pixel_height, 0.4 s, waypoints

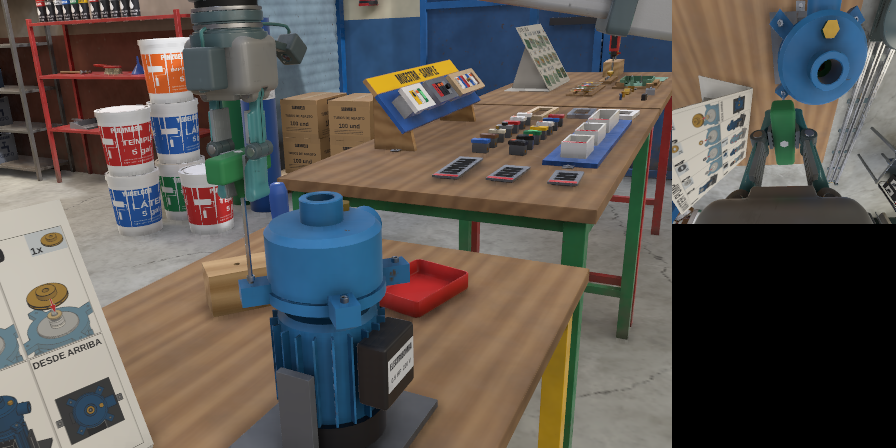R -97 148 592, 0 100 -3, 87 -1 -50, 20. Base. Camera 451, -2 31 95, 100 5 0

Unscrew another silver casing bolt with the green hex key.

R240182303500374500491 B500500500
